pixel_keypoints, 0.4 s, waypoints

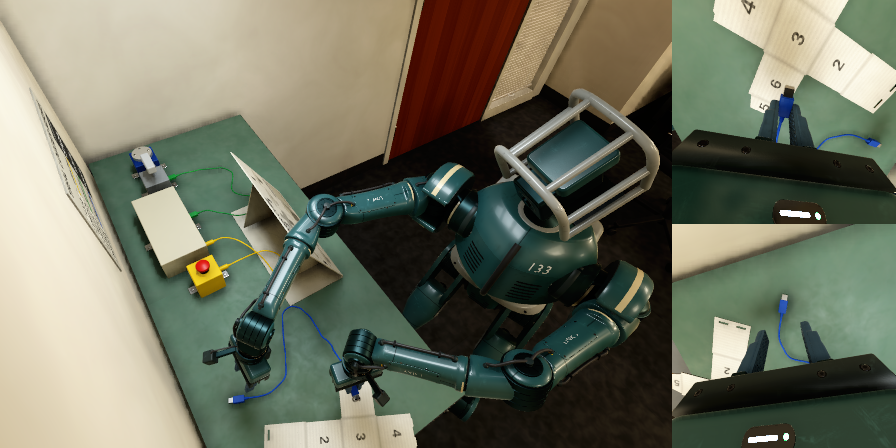R -214 357 927, -26 70 67, -54 -68 50, 46. L 41 388 949, -4 67 74, -94 23 -26, 16. Base. Camera 1089, 6 -62 -79

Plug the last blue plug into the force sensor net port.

R413725564404772559402732564 L520710500512742502520738498 B500500500
